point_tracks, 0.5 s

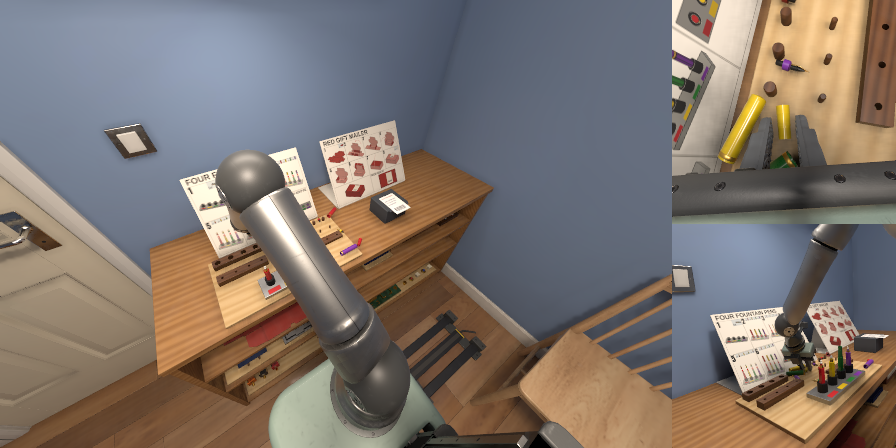R -192 51 872, 38 28 88, 74 48 -47, 22. Base. Camera 690, 0 -70 -71
0: (265.6, 228.1, 0.766)
1: (282.4, 233.4, 0.882)
2: (289.2, 239.0, 0.862)
base: (0.000, 0.000, 0.000)

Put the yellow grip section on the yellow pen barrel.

0: (265.7, 228.1, 0.768)
1: (282.9, 233.8, 0.882)
2: (288.8, 238.5, 0.865)
